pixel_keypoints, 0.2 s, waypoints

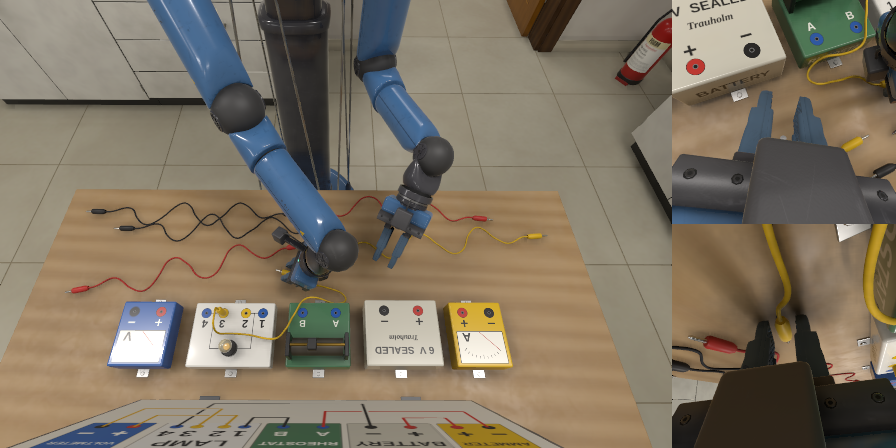R -105 113 805, -48 29 83, -28 84 -46, 23. L 103 70 723, -36 89 29, -87 -44 24, 23. Base. Camera 1577, 0 -48 -88

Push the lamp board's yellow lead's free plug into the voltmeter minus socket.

R476556503455566496453578509 L572471500 B500500500
